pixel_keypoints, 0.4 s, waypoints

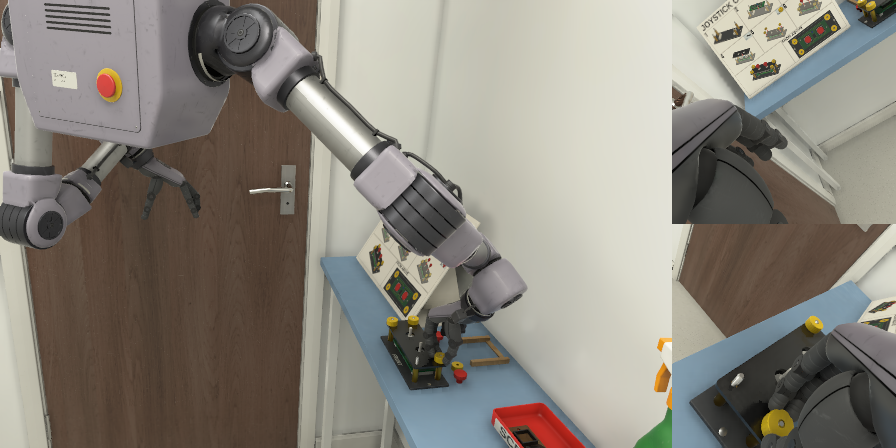R 210 262 1143, -6 94 33, -53 -31 79, 17, tips 14 30 124, 22 62 125, 5 63 125, -11 40 63, -27 38 57. L -400 -26 1379, -6 94 34, -94 7 -34, 96, tips 15 12 123, 26 -105 124, 5 -106 125, -16 -106 122, -40 -102 103. Base. Camera 1484, 6 -94 -34

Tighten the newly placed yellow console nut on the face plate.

R610614498603697503601689496t503518495i499489496m500490496r500500495l500500498 L333411500310485500359481500 B500500500
